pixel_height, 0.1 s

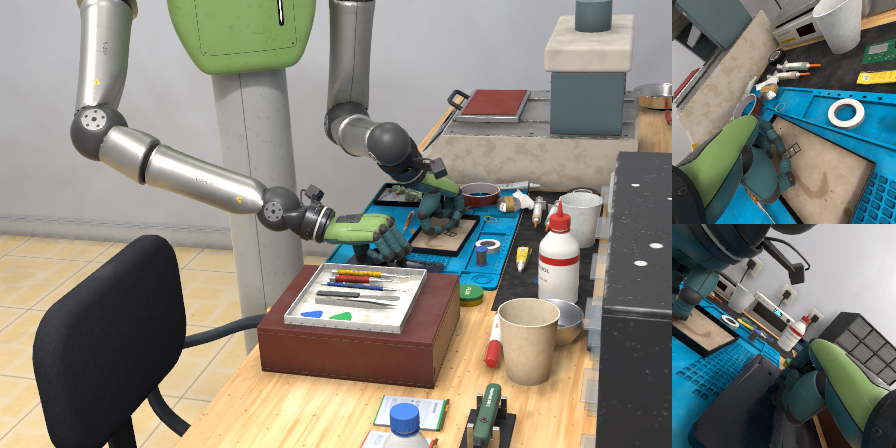R 63 623 1310, 54 83 -14, 80 -55 -22, 0, tips 21 44 80, 17 48 125, 6 44 74, -10 40 66, -22 39 60. L 149 647 1497, 0 100 1, -79 1 -61, 3, tips 18 -33 106, 18 -59 107, 6 -45 64, -10 -42 58, -22 -41 52. Camera 644, -3 38 92, 100 7 0

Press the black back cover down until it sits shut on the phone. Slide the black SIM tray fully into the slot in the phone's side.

R401273012500500501500t500500500i500500500m500500500r500500500l500500500 L442231000500502500497t500497499i501503499m500500500r500500500l501500500
